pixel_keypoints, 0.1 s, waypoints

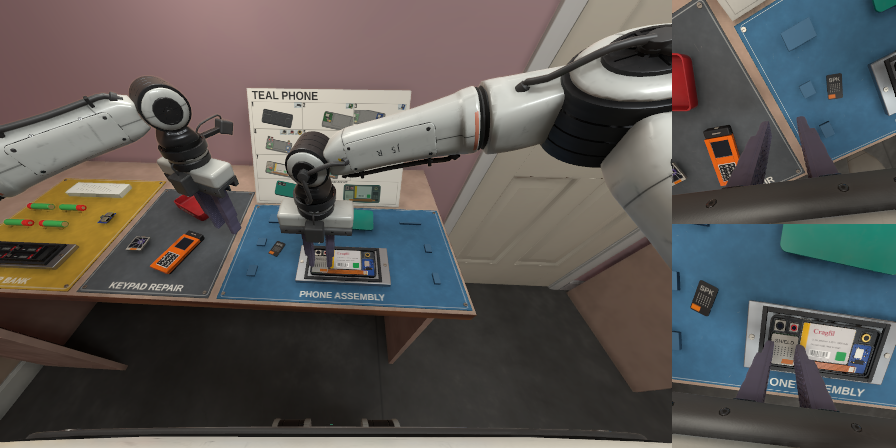R -35 82 510, 0 67 74, 100 4 -3, 28. L -251 1 514, 0 67 74, 92 28 -26, 36. Base. Head 0 48. Camera 472, 0 -67 -74

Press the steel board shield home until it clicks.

R481500501479551500488553501 L368436499400504500381494499 B500500500
